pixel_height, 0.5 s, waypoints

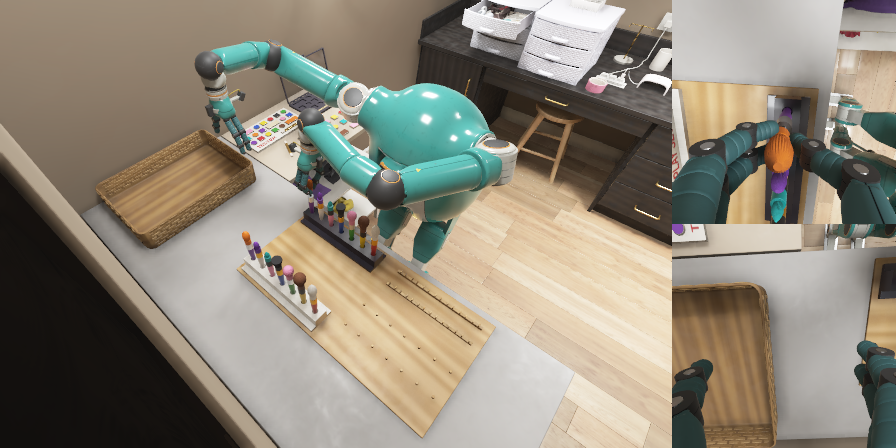R -348 690 942, 0 100 0, 74 0 -67, 126, tips 0 -75 146, 12 74 147, -12 74 147. L -99 795 824, -8 100 -3, 67 8 74, 7, tips 0 11 145, 12 -13 146, -12 -12 146. Base. Camera 955, -2 76 64, 100 2 0

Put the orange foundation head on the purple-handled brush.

R230137266i500500500m500500500 L310187156510500496493t500479489i500519491m500516493 B500500500
